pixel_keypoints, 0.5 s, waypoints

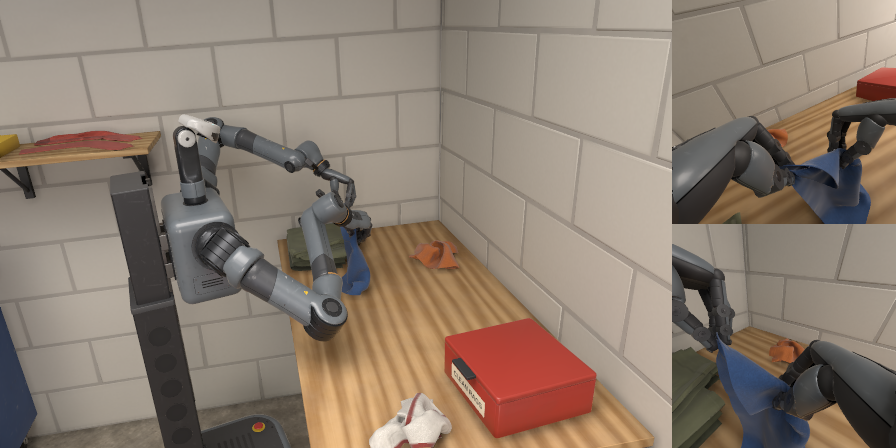R 61 30 1683, -6 60 80, 94 -24 25, 0, tips 16 36 125, 24 53 126, 6 52 126, -13 49 121. L 31 -63 1755, 14 99 0, -99 14 -1, 0, tips 15 -37 124, 24 -50 125, 6 -52 126, -13 -47 121. Base. Camera 844, -6 -93 -37

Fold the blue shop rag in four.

R543503523537537522543534522t507544475i498473486m500484490r500499500 L523442521526494521532493521t508458477i498526487m500515492r499499500 B500500500
